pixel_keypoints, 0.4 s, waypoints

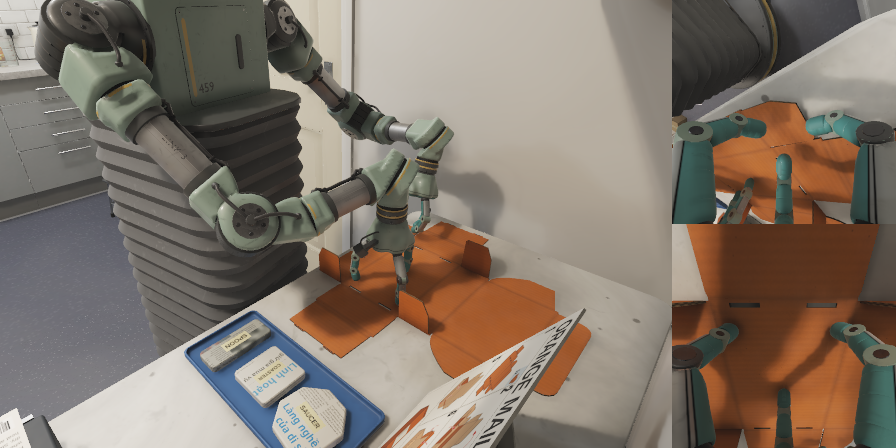R 109 116 853, 1 87 50, -26 -48 84, 112, tips 0 -65 147, 57 32 146, -54 31 146. L 187 12 1044, -21 94 28, 67 -7 74, 46, tips 0 34 134, 25 -15 133, -26 -15 133. Base. Camera 538, -1 -87 -49

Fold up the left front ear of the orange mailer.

R551514505561617500537560507t500499500i499501501m498502500 L585428497575497480565495490t500491497i500500500m500500500 B500500500
